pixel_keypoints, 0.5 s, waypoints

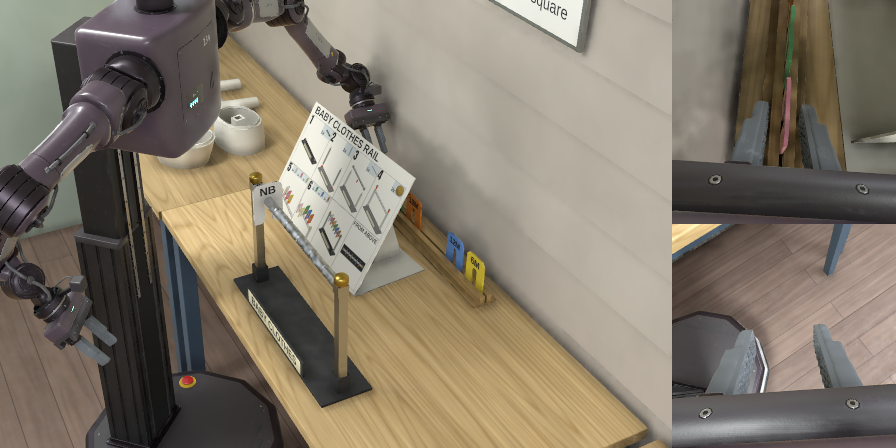R -446 242 1868, 64 65 41, -5 56 -82, 46. L 113 -197 2587, 30 95 -11, -90 24 -36, 24. Base. Camera 1430, 0 -83 -56

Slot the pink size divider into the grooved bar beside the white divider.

R224628500275668500266702500 L529350501535415501550410501 B500500500
